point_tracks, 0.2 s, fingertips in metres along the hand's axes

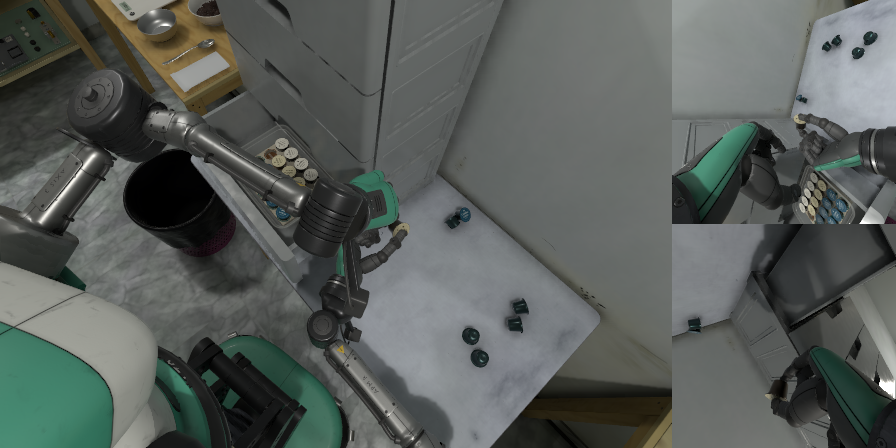R 106 9 676, 84 -54 1, -40 -61 68, 12, tips 15 28 124, 16 65 125, 6 45 63, -10 43 56, -22 41 51. L 29 -15 590, -32 0 95, -92 24 -31, 33, tips 15 -14 125, 15 -80 126, 6 -44 74, -10 -40 67, -21 -39 60. Base. Camera 850, -3 -43 -90
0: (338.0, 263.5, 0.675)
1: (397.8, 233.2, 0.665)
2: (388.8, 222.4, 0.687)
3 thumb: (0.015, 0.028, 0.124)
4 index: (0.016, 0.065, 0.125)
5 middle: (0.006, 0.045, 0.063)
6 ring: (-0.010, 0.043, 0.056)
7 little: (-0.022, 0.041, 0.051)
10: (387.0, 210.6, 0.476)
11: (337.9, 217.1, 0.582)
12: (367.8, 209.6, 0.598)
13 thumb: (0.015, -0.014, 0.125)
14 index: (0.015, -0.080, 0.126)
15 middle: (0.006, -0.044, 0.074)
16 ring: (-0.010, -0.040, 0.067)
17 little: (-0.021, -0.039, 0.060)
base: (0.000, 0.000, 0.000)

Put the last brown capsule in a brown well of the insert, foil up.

0: (315.2, 262.4, 0.667)
1: (370.5, 224.6, 0.649)
2: (365.3, 217.9, 0.663)
3 thumb: (0.016, 0.036, 0.122)
4 index: (0.017, 0.058, 0.123)
6 ring: (-0.010, 0.043, 0.055)
7 little: (-0.021, 0.041, 0.052)
16 ring: (-0.010, -0.039, 0.066)
